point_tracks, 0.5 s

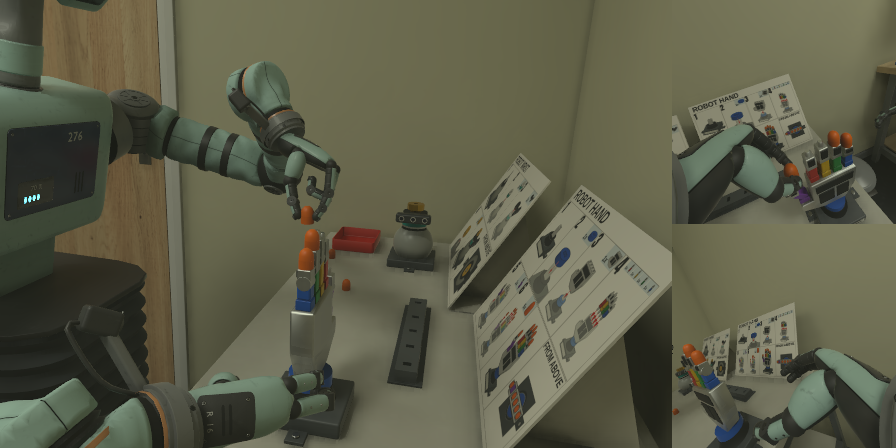R -56 142 461, 8 13 99, 100 -3 -8, 63, tips 12 1 104, 18 77 105, 3 77 105. L -36 -15 681, -11 97 -23, -99 -8 12, 6, tips 13 -25 104, 13 -50 105, 6 -38 53. Base. Camera 411, 4 -96 -26
0: (236.8, 413.9, 0.343)
1: (227.2, 382.4, 0.464)
2: (319.1, 382.1, 0.458)
3: (0.012, 0.001, 0.104)
4: (0.018, 0.077, 0.105)
5: (0.003, 0.077, 0.105)
10: (318.3, 127.2, 0.708)
11: (298.3, 210.6, 0.683)
12: (317.9, 212.1, 0.679)
13: (0.013, -0.025, 0.104)
14: (0.013, -0.050, 0.105)
15: (0.006, -0.038, 0.053)
base: (0.000, 0.000, 0.000)

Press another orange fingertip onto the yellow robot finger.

0: (236.7, 414.0, 0.342)
1: (226.8, 382.5, 0.464)
2: (319.4, 382.2, 0.458)
3: (0.013, 0.001, 0.104)
10: (332.3, 117.5, 0.645)
11: (309.8, 208.7, 0.620)
12: (326.0, 210.2, 0.616)
13: (0.014, -0.034, 0.102)
14: (0.014, -0.041, 0.102)
15: (0.006, -0.037, 0.053)
